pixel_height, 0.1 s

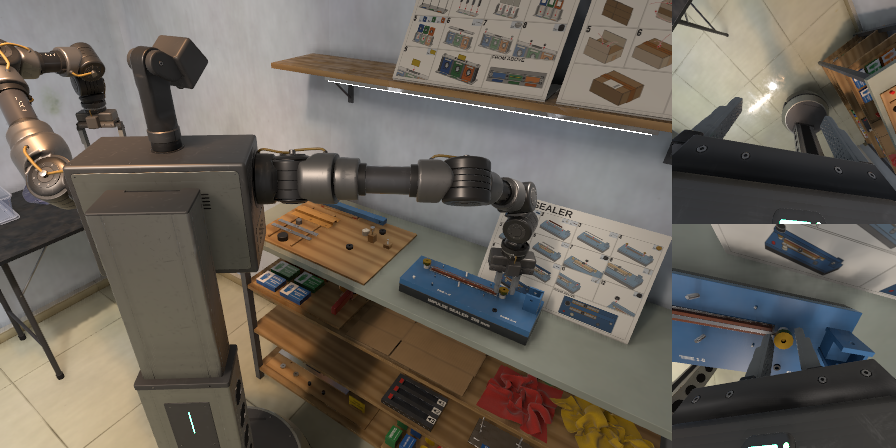R 469 779 933, 0 100 0, 98 0 -21, 31. L -755 506 1329, 0 100 0, 100 0 3, 110. Base. Camera 864, 0 52 86, 100 1 0

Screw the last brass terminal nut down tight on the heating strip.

R503288085500445500500 L106146359 B500500500
